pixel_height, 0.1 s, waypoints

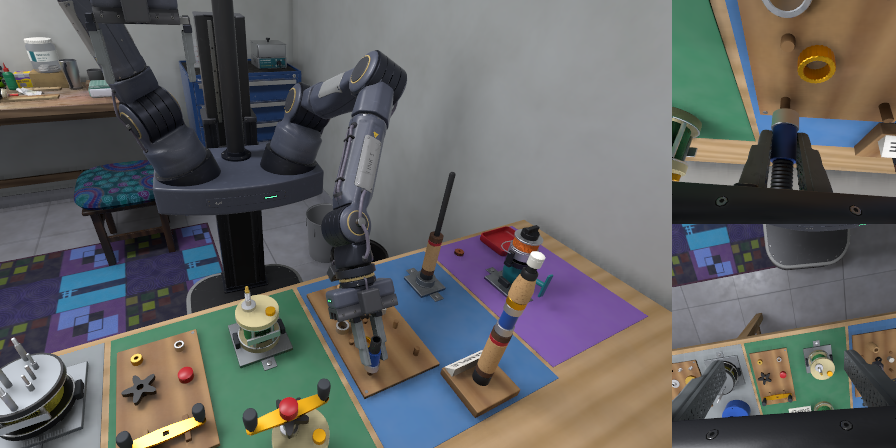R -290 142 622, 0 100 0, 93 0 36, 110. L 93 524 389, 25 76 -59, 92 0 39, 21. Base. Camera 583, 3 56 83, 100 -6 0

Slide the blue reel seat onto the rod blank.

R151073441500500500500 L381321113500499500479 B500500500
